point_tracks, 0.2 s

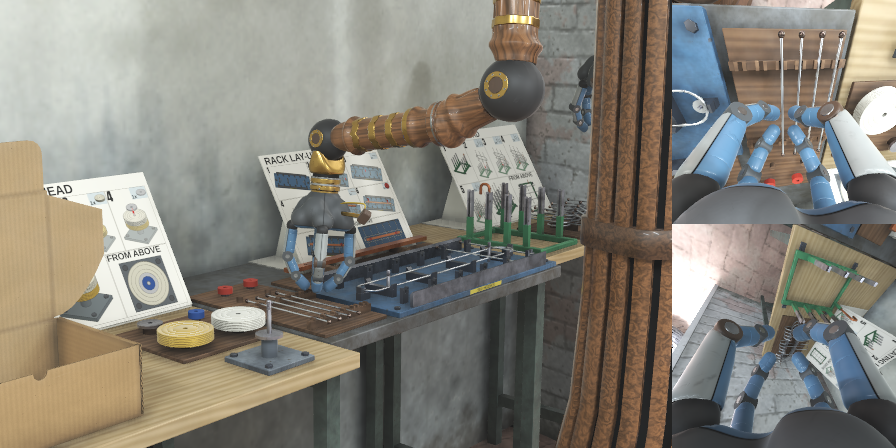R 642 -246 2462, -6 87 49, -29 -49 82, 44, tips 0 -32 179, 31 0 178, 0 31 178, -31 0 178. L -38 114 1975, -9 99 8, 5 9 -99, 24, tips 0 22 179, 22 0 179, 0 -22 179, -22 0 179. Base. Camera 1353, 0 -98 -19
0: (604.5, 77.4, 2.403)
1: (601.7, 128.4, 2.436)
2: (588.6, 118.0, 2.488)
3: (0.000, -0.032, 0.179)
4: (0.031, 0.000, 0.178)
5: (0.000, 0.031, 0.178)
6: (-0.031, 0.000, 0.178)
10: (320.9, 220.6, 1.965)
11: (315.9, 282.4, 1.953)
12: (315.3, 279.2, 1.998)
13: (0.000, 0.022, 0.179)
14: (0.022, 0.000, 0.179)
15: (0.000, -0.022, 0.179)
16: (-0.022, 0.000, 0.179)
base: (0.000, 0.000, 0.000)

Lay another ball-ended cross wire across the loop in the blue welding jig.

0: (604.5, 77.4, 2.403)
1: (601.6, 128.4, 2.436)
2: (588.6, 118.0, 2.488)
3: (0.000, -0.033, 0.178)
4: (0.032, 0.000, 0.179)
5: (0.000, 0.032, 0.179)
6: (-0.031, 0.000, 0.179)
10: (321.7, 224.3, 1.968)
11: (316.0, 285.8, 1.957)
12: (315.4, 283.0, 1.996)
13: (0.000, 0.018, 0.178)
14: (0.018, 0.000, 0.177)
15: (0.000, -0.018, 0.177)
16: (-0.018, 0.000, 0.177)
